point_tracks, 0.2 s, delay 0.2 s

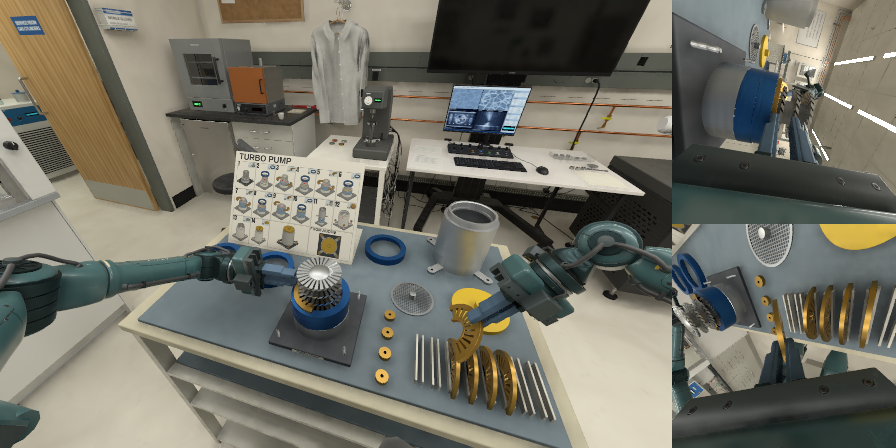R 251 167 450, -60 65 46, 78 61 16, 6. L -99 119 566, 98 11 -16, 0 -82 -57, 15. Base. Head 11 34. Camera 549, 0 -82 -57
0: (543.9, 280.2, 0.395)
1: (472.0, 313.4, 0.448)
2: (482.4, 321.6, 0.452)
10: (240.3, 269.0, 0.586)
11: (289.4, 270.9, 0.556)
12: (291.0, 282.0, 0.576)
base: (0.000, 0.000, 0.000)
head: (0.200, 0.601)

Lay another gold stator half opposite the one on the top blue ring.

0: (508.8, 279.8, 0.422)
1: (436.5, 300.0, 0.466)
2: (441.3, 307.0, 0.472)
10: (238.1, 268.4, 0.587)
11: (286.9, 270.2, 0.558)
12: (288.6, 281.4, 0.578)
